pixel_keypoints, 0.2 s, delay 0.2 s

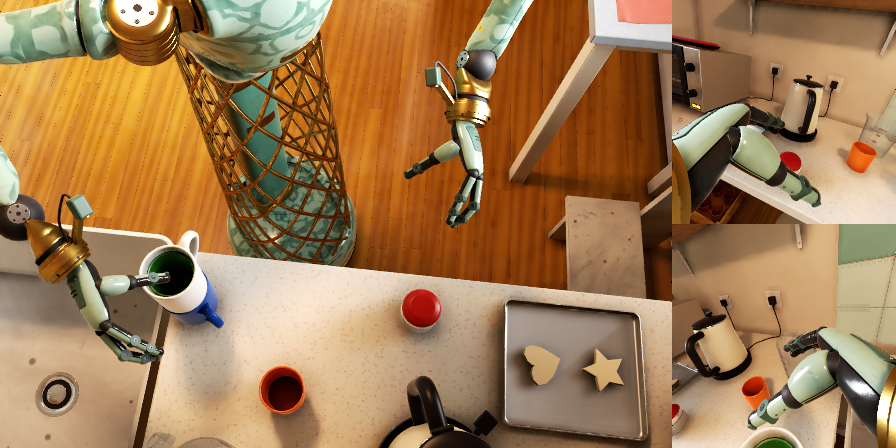R -225 114 774, 83 20 52, 0 93 -37, 81, tips 13 -9 104, 17 88 104, 4 91 104. L 139 -40 882, -65 70 29, -58 -70 40, 81, tips 13 10 103, 18 -87 105, 4 -89 106. Camera 1880, 0 -36 -93

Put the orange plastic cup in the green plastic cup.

R260659480367661464337769468t500501501i500498500m500496501 L653366500572423500617494500t500501500i500499500m500500500
